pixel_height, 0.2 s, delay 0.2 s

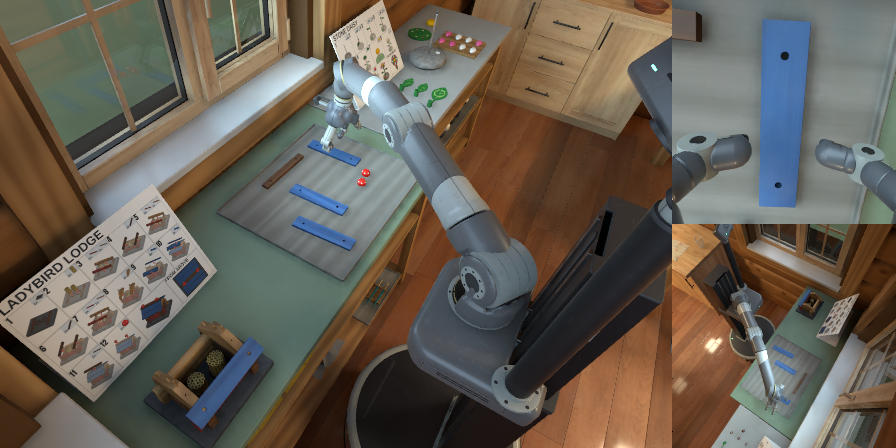R 39 968 1226, -10 99 6, 50 0 87, 48, tips 0 -37 158, 30 125 157, 0 35 160, -30 122 159. Base. Camera 1025, 3 75 66, 100 -4 0

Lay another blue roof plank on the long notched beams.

R333150020500500500499t500500501i500500501m500500501r500503497 B500500500
